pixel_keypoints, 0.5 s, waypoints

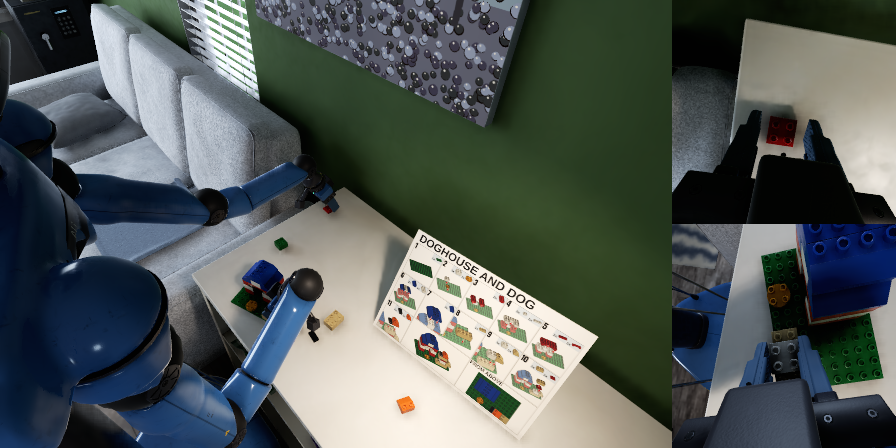R -168 225 1064, -46 40 79, 50 -62 61, 30. L -21 -73 1390, 33 44 83, 63 56 -54, 47. Base. Camera 978, 0 -70 -72

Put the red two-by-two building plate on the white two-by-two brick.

R453610507434632515439623497 L480444506496474514491468498 B500500500
